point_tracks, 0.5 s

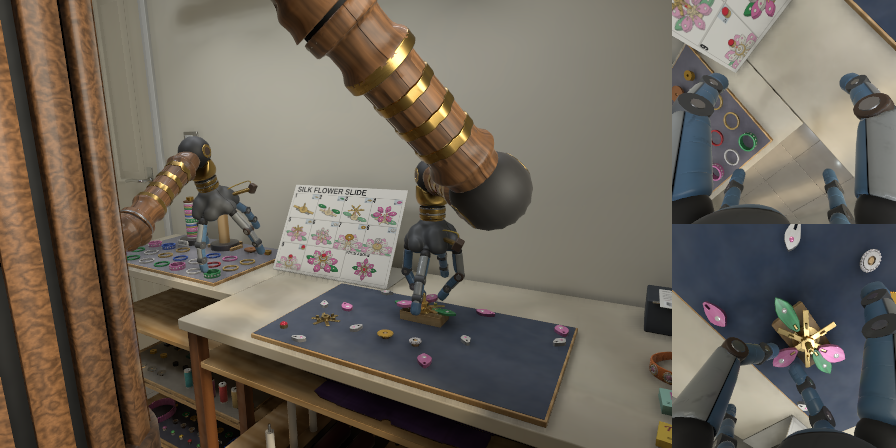R 230 163 1105, 4 98 21, -89 -6 44, 27, tips 0 -23 178, 132 0 168, 1 23 179, -131 0 169. L -297 58 1306, 22 85 48, 83 9 -55, 195, tips 0 110 179, 110 0 179, 0 -110 179, -110 0 179. Base. Camera 470, -4 -98 -21
0: (431.2, 242.7, 1.079)
1: (440.4, 292.3, 1.094)
2: (421.3, 289.8, 1.115)
3: (0.000, -0.023, 0.178)
4: (0.132, 0.000, 0.168)
5: (0.001, 0.023, 0.179)
6: (-0.131, 0.000, 0.169)
10: (215.7, 206.6, 1.249)
11: (258.4, 247.8, 1.247)
12: (204.6, 239.1, 1.365)
13: (0.000, 0.110, 0.179)
14: (0.110, 0.000, 0.179)
15: (0.000, -0.110, 0.179)
16: (-0.110, 0.000, 0.179)
base: (0.000, 0.000, 0.000)

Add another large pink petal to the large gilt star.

0: (431.0, 238.5, 1.077)
1: (441.2, 288.4, 1.091)
2: (420.1, 285.7, 1.114)
3: (0.000, -0.025, 0.178)
4: (0.145, 0.000, 0.158)
5: (0.000, 0.026, 0.179)
6: (-0.145, 0.000, 0.158)
10: (215.7, 206.6, 1.249)
11: (258.4, 247.8, 1.247)
12: (204.7, 239.1, 1.365)
